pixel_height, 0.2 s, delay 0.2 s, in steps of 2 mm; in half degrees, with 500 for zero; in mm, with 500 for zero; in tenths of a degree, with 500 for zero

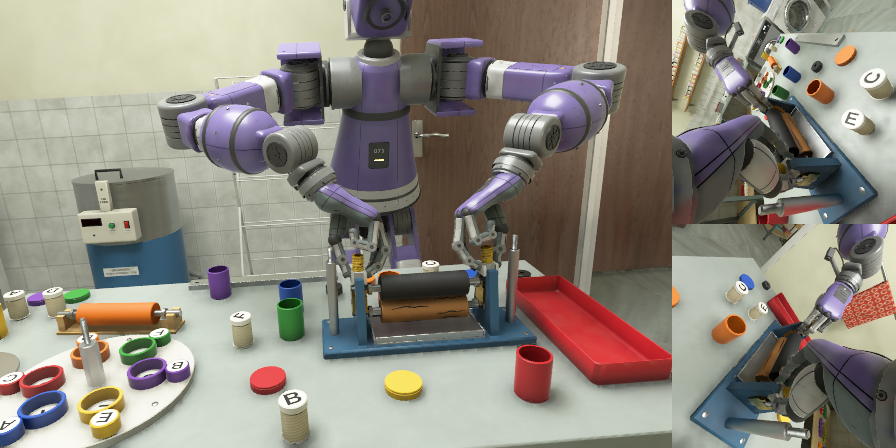R 21 268 667, -3 92 -39, 100 5 4, 18, tips 15 31 124, 24 64 125, 7 64 125, -10 40 62. L 230 268 677, 8 92 -38, 100 -5 8, 18, tips 15 -31 124, 24 -64 125, 6 -64 125, -10 -40 63. Base. Camera 1190, -1 28 96, 100 5 0

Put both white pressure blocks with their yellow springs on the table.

R350242481500505500485t503526490i498486495m499484493r500501496 L470234479500492500485t504471487i497515495m499515494r500500496 B500500500
